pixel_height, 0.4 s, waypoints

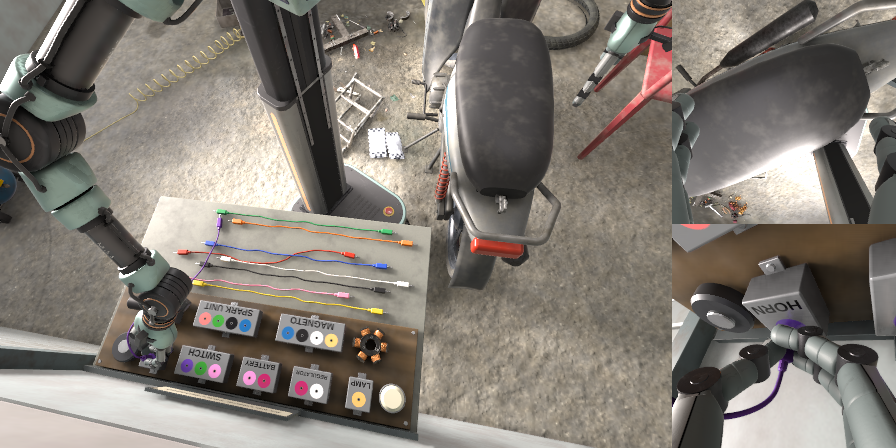R -487 777 46, -52 76 -39, 78 25 -57, 0, tips 0 -7 144, 12 -1 143, -12 12 148. L 501 623 589, 0 100 0, -65 0 -76, 126, tips 0 75 145, 12 -74 147, -12 -74 147. Base. Camera 844, -9 91 40, 100 10 0

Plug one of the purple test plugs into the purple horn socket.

R149352056500500500500t500522486i500488493m500474487 L595076221500500500500 B500500500
